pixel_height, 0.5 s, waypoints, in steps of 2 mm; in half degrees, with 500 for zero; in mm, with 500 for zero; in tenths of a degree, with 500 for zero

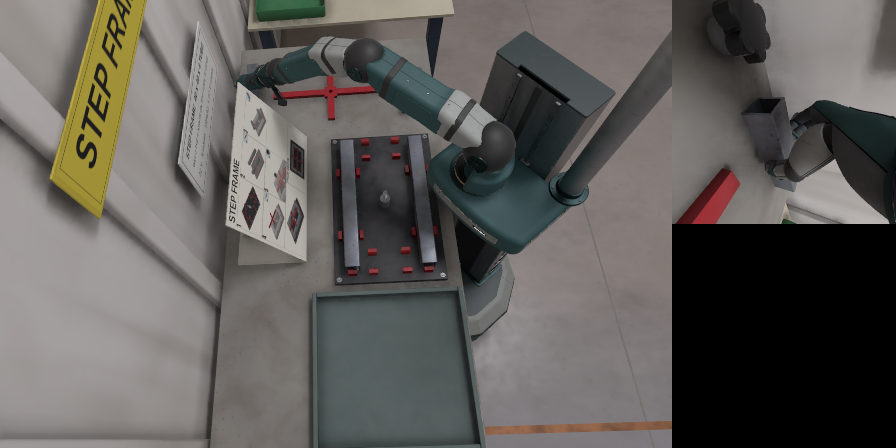R -353 1165 1060, -5 79 62, -100 0 -8, 38, tips 16 21 124, 21 74 125, 4 74 125. Base. Camera 2040, -6 90 42, 100 7 0

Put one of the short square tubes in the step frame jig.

R252085437500500500481t502530491i499479495m500487497 B500500500
